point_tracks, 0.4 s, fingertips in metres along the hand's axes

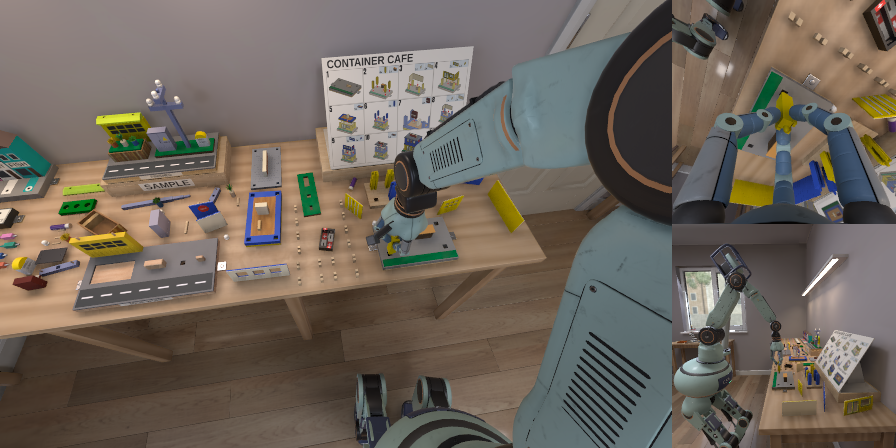R 141 38 677, 1 49 87, -15 -86 48, 14, tips 0 -13 145, 14 7 147, -14 7 147. Base. Camera 1448, 0 -54 -84
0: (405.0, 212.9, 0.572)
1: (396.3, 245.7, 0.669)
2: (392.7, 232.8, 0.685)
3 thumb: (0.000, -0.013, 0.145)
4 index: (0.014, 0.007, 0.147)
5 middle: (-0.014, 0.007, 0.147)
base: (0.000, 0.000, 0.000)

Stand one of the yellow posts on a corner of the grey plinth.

0: (404.0, 215.7, 0.577)
1: (394.6, 244.5, 0.678)
2: (392.6, 236.9, 0.687)
3 thumb: (0.000, -0.010, 0.144)
4 index: (-0.002, 0.004, 0.139)
5 middle: (0.002, 0.004, 0.140)
